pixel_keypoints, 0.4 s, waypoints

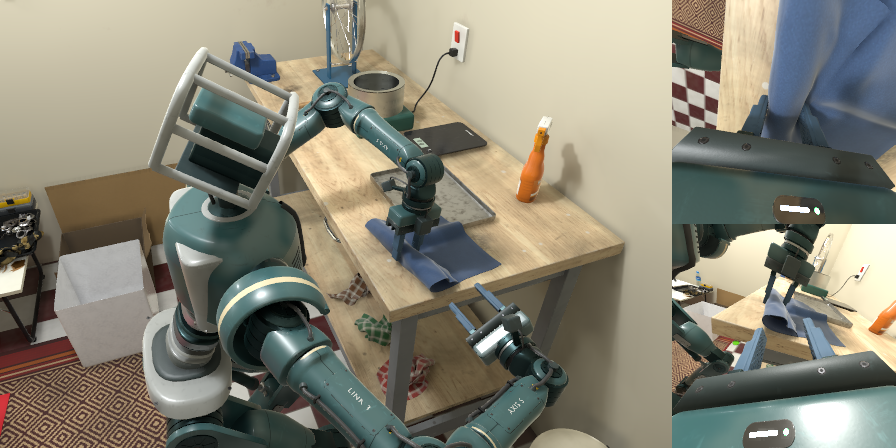R 260 149 984, -42 -55 72, 78 -62 -2, 53. L 158 63 1135, -11 83 55, 87 -19 45, 41. Base. Camera 1647, -1 -79 -61

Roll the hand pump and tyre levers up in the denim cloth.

R670677499614630499645593499 L586471502576539494557541492 B500500500
